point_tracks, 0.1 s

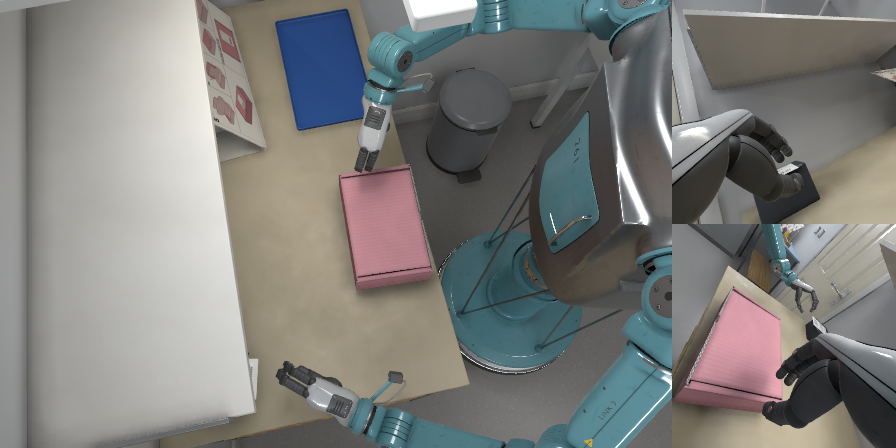R 71 -144 1116, -7 37 93, -32 87 -37, 35, tips 15 22 124, 21 71 126, 4 72 125. L -78 279 1010, -66 -27 71, 64 30 71, 27, tips 16 -27 124, 21 -68 124, 5 -70 125. Base. Camera 1135, -2 -35 -94
0: (376.5, 123.8, 1.005)
1: (372.3, 144.1, 1.127)
2: (364.7, 165.5, 1.106)
3: (0.015, 0.022, 0.124)
4: (0.021, 0.071, 0.126)
5: (0.004, 0.072, 0.125)
10: (335.7, 400.3, 0.925)
11: (302.8, 370.0, 1.026)
12: (285.8, 367.5, 0.993)
13: (0.016, -0.027, 0.124)
14: (0.021, -0.068, 0.124)
15: (0.005, -0.070, 0.125)
base: (0.000, 0.000, 0.000)

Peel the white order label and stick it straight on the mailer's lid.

0: (370.8, 112.3, 1.010)
1: (361.6, 133.5, 1.131)
2: (356.8, 155.2, 1.109)
10: (328.9, 396.2, 0.945)
11: (287.0, 376.7, 1.035)
12: (271.2, 374.9, 0.995)
13: (0.015, -0.024, 0.124)
14: (0.021, -0.070, 0.125)
15: (0.005, -0.069, 0.125)
